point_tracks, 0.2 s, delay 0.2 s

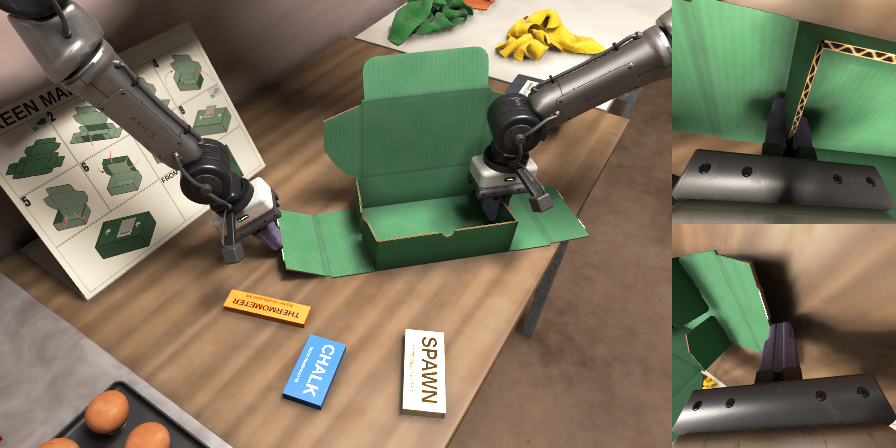R -104 22 913, 49 57 66, -85 47 23, 0. L 275 -27 961, 2 73 68, -98 14 -12, 3. Base. Camera 1476, -1 -73 -69
0: (227.8, 192.4, 0.833)
1: (277.4, 233.4, 0.911)
2: (267.4, 239.0, 0.915)
10: (506.0, 151.3, 0.879)
11: (486.2, 208.4, 0.960)
12: (498.6, 206.7, 0.963)
base: (0.000, 0.000, 0.000)

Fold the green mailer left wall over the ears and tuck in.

0: (225.1, 203.1, 0.847)
1: (288.8, 230.4, 0.911)
2: (281.1, 237.7, 0.919)
10: (505.2, 153.4, 0.882)
11: (486.3, 210.0, 0.963)
12: (497.2, 208.5, 0.966)
